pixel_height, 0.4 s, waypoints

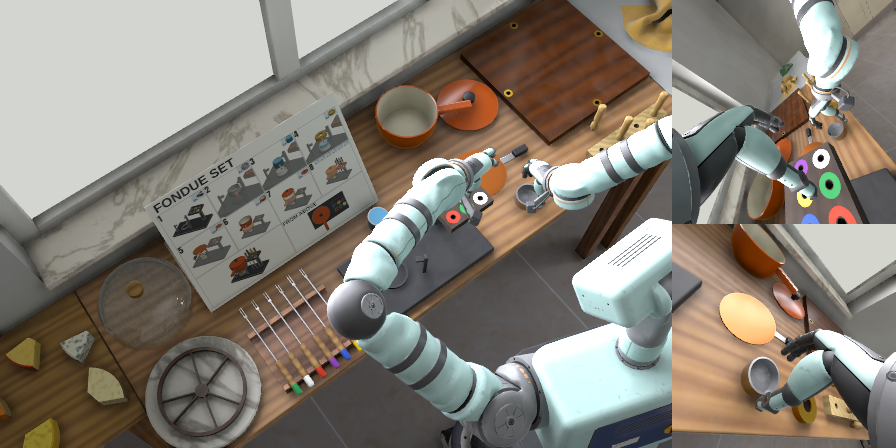R 367 1496 808, 0 100 0, -23 0 97, 66, tips 13 0 105, 18 79 105, 4 79 105. L 219 1315 731, 13 98 15, -63 20 -75, 81, tips 13 10 103, 18 -89 104, 3 -90 105. Base. Camera 1558, -4 90 44, 100 5 0

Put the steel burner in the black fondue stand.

R527195021500500501501t500500500i500500500m500500500 L478180243
